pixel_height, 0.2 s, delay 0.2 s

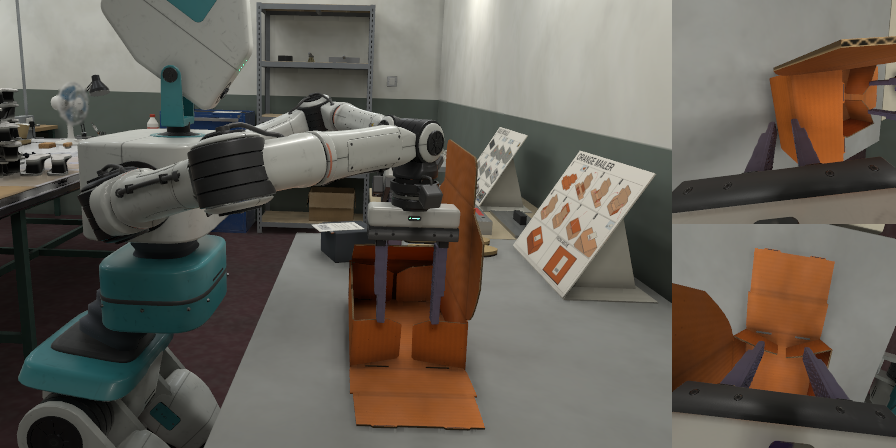R 116 336 878, 0 100 0, -100 0 1, 69. L 122 327 1170, -1 89 -45, -1 -45 -89, 27. Base. Camera 421, 1 22 97, 100 -2 0

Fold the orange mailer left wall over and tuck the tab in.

R406326063500500501498 L393256093498501500503 B500500499
